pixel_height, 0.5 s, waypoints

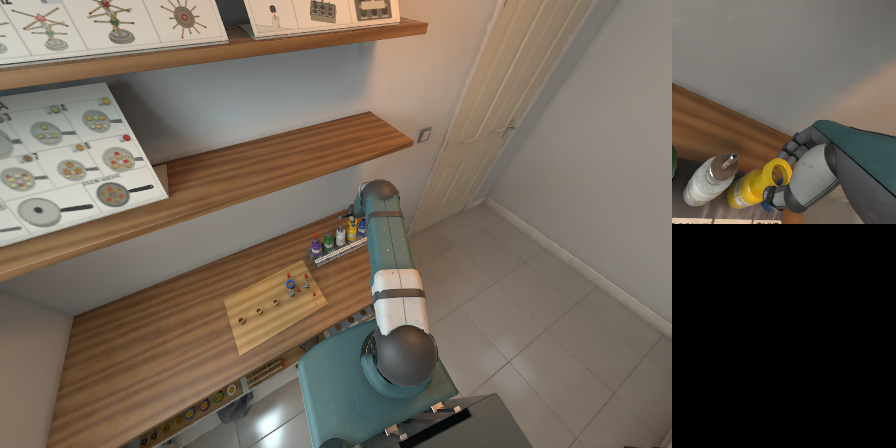R 85 879 769, 0 100 0, -4 0 100, 38, tips 15 21 124, 21 73 125, 4 74 125. Base. Camera 1059, 0 76 65, 100 0 0

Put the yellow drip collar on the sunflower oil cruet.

R352220178501500500485t500507499i500496500m500496499 B500500500
